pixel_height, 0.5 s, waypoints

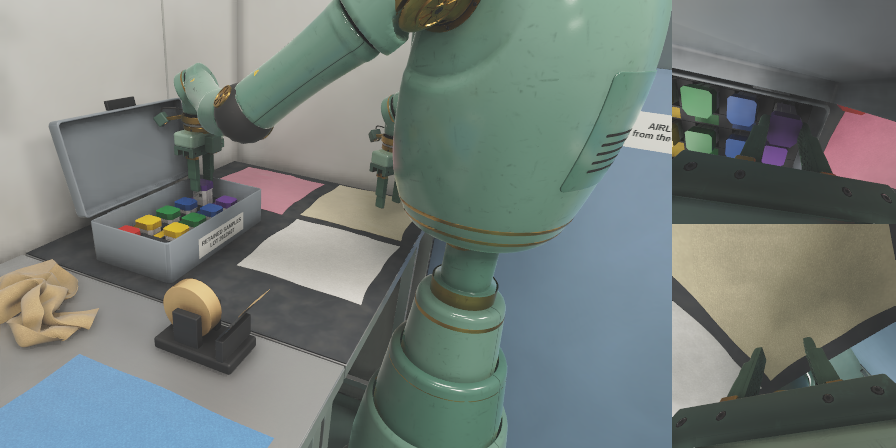R 158 394 1006, 0 100 0, 72 0 69, 49. L -267 375 971, 1 100 0, 38 0 93, 35. Base. Camera 455, 4 42 91, 100 -9 0

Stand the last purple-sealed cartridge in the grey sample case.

R388199060500500500500 L201187066500500500494 B500500500
